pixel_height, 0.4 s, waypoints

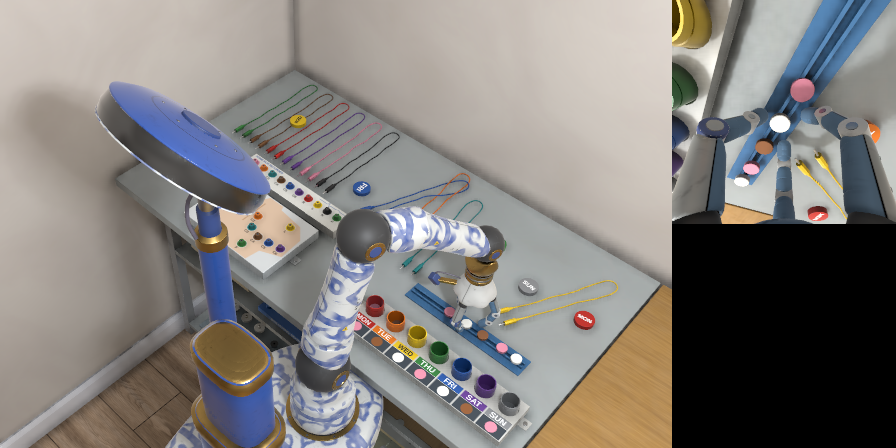R 320 1460 1096, -1 100 -1, 69 1 72, 44, tips 0 -29 147, 26 16 147, -26 15 147. Base. Camera 1487, 1 73 69, 100 -2 0

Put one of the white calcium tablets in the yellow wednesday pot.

R467319024500500500462t500514499i488493499m511493499 B500500500
